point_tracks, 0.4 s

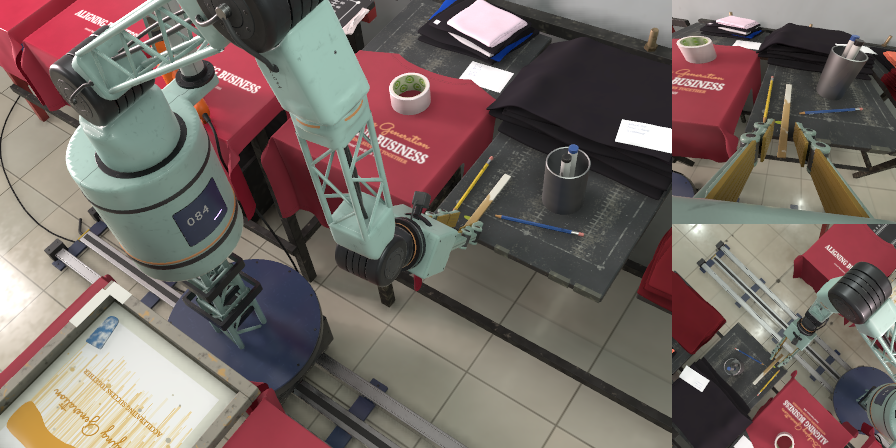R 246 2 1342, 57 -13 81, 78 42 -47, 40. Base. Camera 1127, -17 -60 -79
0: (433.2, 232.7, 1.244)
1: (447.7, 217.9, 1.356)
2: (474.1, 230.7, 1.327)
base: (0.000, 0.000, 0.000)

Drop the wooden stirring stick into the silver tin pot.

0: (433.5, 233.7, 1.247)
1: (456.8, 223.3, 1.350)
2: (465.6, 227.6, 1.340)
